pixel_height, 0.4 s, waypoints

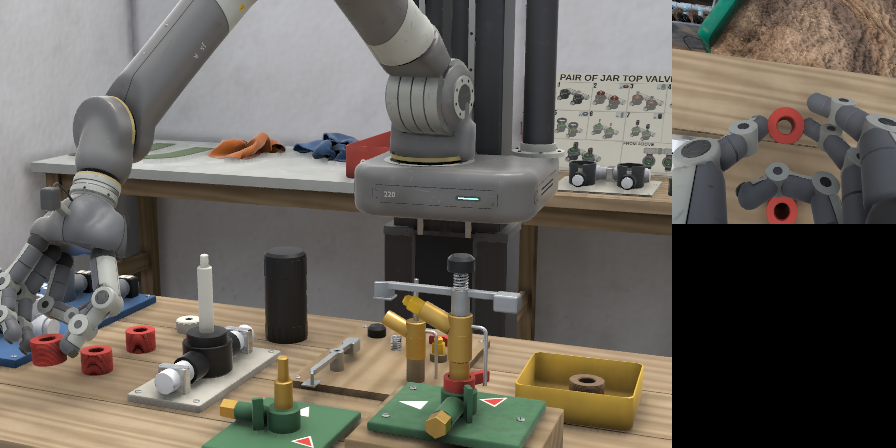R -339 378 1169, -19 81 -56, -95 0 32, 34, tips 0 -28 176, 30 32 178, 0 29 181, -30 -25 119. Camera 456, 0 21 98, 100 1 0

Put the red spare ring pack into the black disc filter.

R071258168500499500485t500509498i500500501m500488497r500500500
